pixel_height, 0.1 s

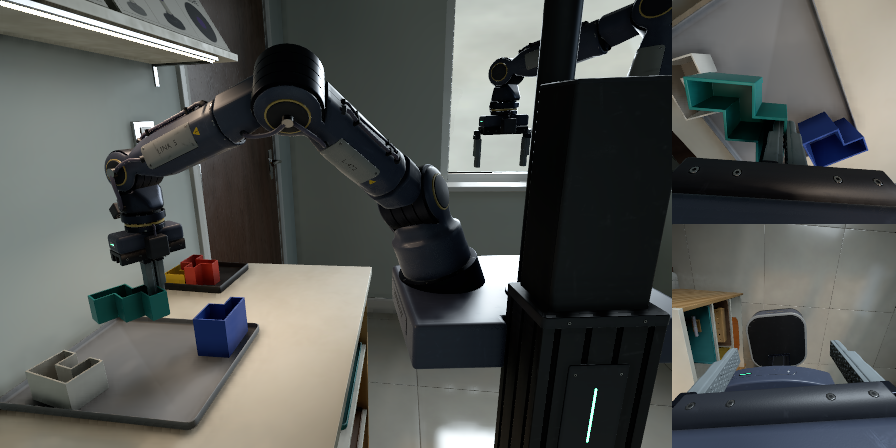R 432 132 1038, 0 100 0, 100 0 -1, 110. L -335 296 646, 0 100 0, 66 0 75, 2. Base. Camera 431, -1 27 96, 100 3 0

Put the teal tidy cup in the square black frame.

R499161299 L168279134500519500498
